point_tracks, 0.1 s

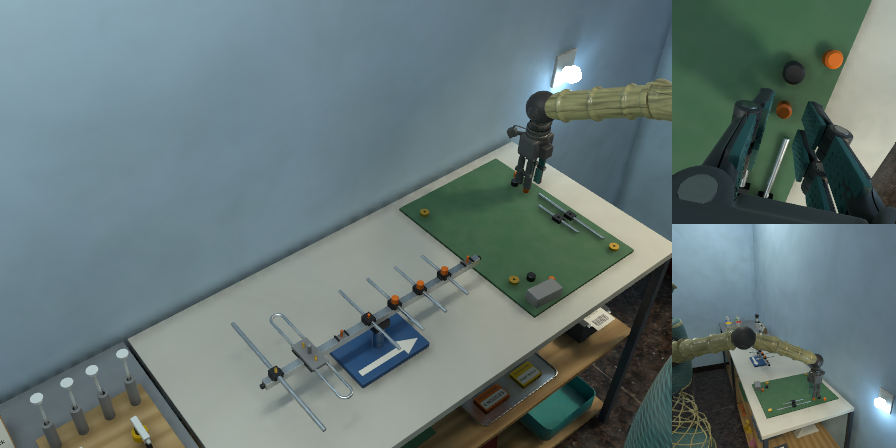R 540 -131 2201, 1 75 66, 80 -40 44, 30. Base. Camera 2231, 0 -75 -67
0: (534.8, 141.2, 2.121)
1: (521.6, 179.6, 2.190)
2: (534.0, 172.9, 2.212)
base: (0.000, 0.000, 0.000)

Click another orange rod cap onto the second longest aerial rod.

0: (533.8, 146.5, 2.134)
1: (520.7, 184.4, 2.202)
2: (533.0, 177.7, 2.224)
